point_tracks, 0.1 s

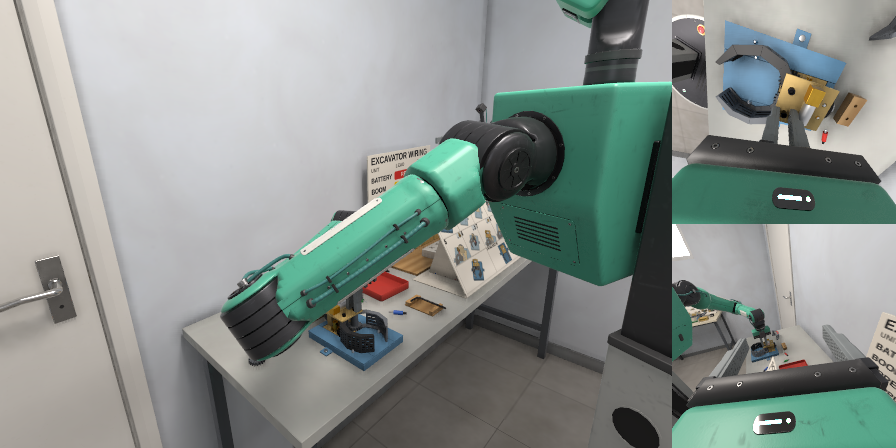R 375 -264 1166, -87 25 -43, -49 -29 82, 110. L 44 202 903, 6 95 31, -77 -15 62, 14. Base. Camera 546, -5 -95 -30
0: (477.6, 135.6, 1.217)
1: (467.4, 143.2, 1.112)
2: (436.9, 139.1, 1.219)
10: (350.7, 259.9, 0.866)
11: (347.4, 302.2, 0.913)
12: (358.2, 306.1, 0.892)
base: (0.000, 0.000, 0.000)

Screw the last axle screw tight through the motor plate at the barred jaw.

0: (477.6, 135.7, 1.217)
1: (467.3, 143.2, 1.112)
2: (436.9, 139.1, 1.219)
10: (350.5, 259.9, 0.865)
11: (349.5, 303.0, 0.908)
12: (355.9, 305.3, 0.896)
